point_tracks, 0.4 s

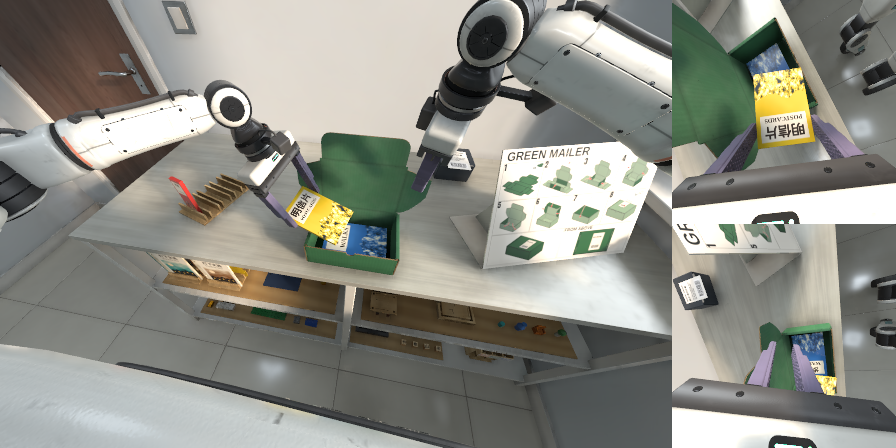R 177 -94 461, 5 42 91, -49 80 -35, 30. L -82 -47 552, 35 56 75, -45 81 -39, 99. Base. Head 11 49. Camera 1311, 0 -66 -75
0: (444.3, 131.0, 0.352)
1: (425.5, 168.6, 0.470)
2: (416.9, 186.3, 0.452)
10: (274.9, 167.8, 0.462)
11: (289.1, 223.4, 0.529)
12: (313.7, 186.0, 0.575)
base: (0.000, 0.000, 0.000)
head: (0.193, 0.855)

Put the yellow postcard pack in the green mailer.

0: (444.3, 131.1, 0.352)
1: (425.5, 168.7, 0.470)
2: (416.9, 186.4, 0.452)
10: (311.9, 189.9, 0.504)
11: (333.6, 240.4, 0.542)
12: (341.2, 208.3, 0.611)
